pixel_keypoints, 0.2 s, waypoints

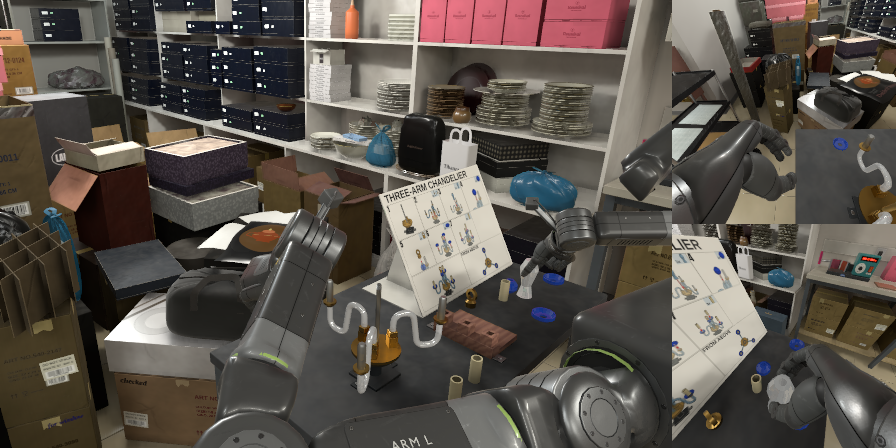R 470 107 1235, -38 69 62, 66 -27 71, 34, tips 15 21 124, 24 71 125, 7 69 126, -9 41 57, -21 40 52. L -83 122 825, 19 64 74, 91 16 -38, 24, tips 15 -28 124, 24 -66 125, 6 -66 125, -10 -40 66, -22 -39 60. Base. Camera 666, 1 -93 -36

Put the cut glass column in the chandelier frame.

R713505474678562475683554469t501513497i499493499m500493498r499501499l500500500 L426545500461617499435607501t500500500i500500500m500500500r500500500l500500500 B500500500
